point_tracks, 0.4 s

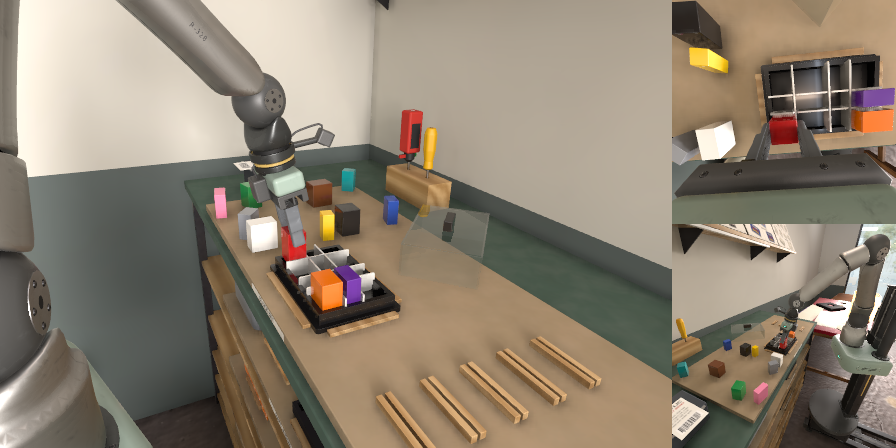R -72 16 744, 18 87 46, 43 36 -83, 35. Base. Camera 401, 1 -92 -39
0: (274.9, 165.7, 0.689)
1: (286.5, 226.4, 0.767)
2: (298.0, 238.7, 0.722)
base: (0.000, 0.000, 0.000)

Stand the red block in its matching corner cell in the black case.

0: (275.5, 178.2, 0.697)
1: (287.8, 238.0, 0.771)
2: (297.2, 248.6, 0.734)
